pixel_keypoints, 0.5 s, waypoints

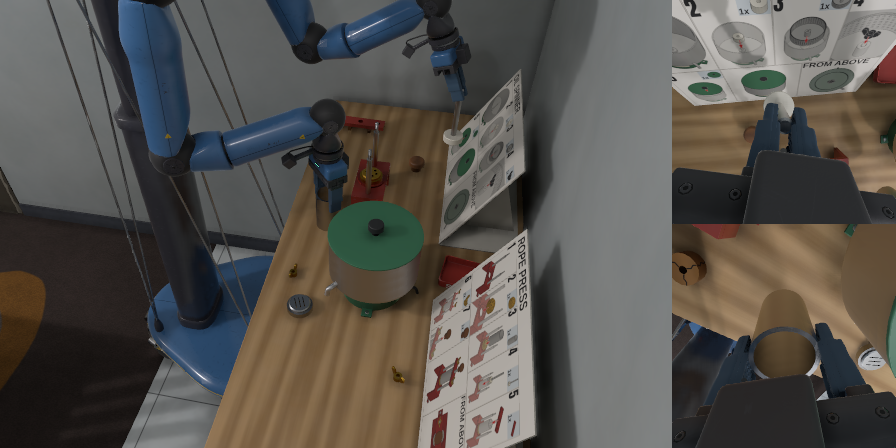R -19 -61 1376, 0 71 71, 48 62 -62, 58. L 291 -308 1405, 35 77 53, -44 64 -63, 13. Base. Camera 1083, 0 -70 -71

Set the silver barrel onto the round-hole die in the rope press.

R495395500487443498502469503 L608234500620308503622301497 B500500500
